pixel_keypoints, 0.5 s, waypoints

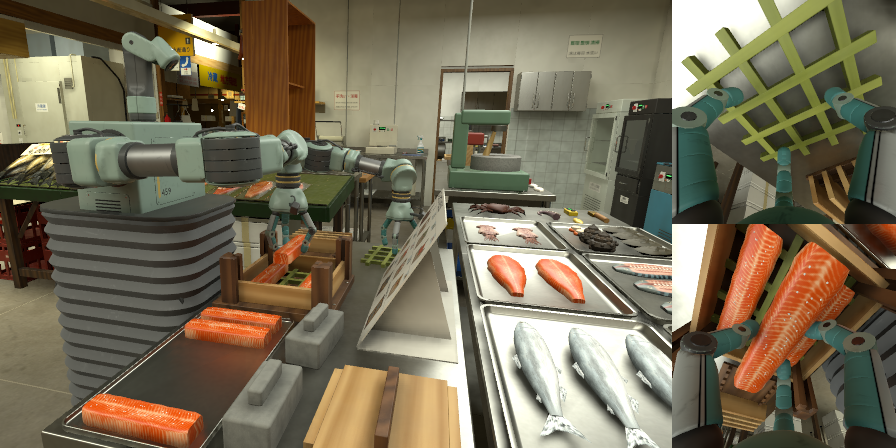R -118 55 1013, -2 97 24, -97 -7 23, 53, tips 0 -38 146, 29 16 146, -28 16 146. L 206 71 1341, -2 97 24, -32 22 -92, 97, tips 0 57 147, 49 -28 147, -49 -28 147. Base. Camera 427, 1 -97 -24

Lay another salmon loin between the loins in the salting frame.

R452485510463555512442553508t500508498i498495499m502496499 L563478500558539496564523503t500499500i500500500m500500500 B500500500
